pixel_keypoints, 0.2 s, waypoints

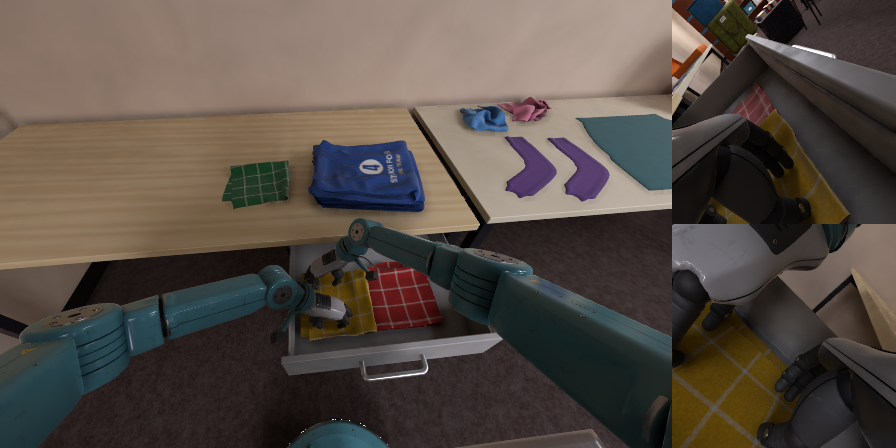R -30 171 730, 0 66 75, -99 7 -7, 37, tips 15 21 124, 21 73 125, 4 72 125. L -16 257 655, 0 66 75, -99 7 -7, 36, tips 15 -21 124, 21 -72 126, 4 -72 125. Base. Head -6 49. Camera 1330, 0 -66 -75

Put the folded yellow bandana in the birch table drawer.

R485554502496587501479589502t500506499i500497499m500498499 L490619502478650501503646502t500502500i500500500m500500500
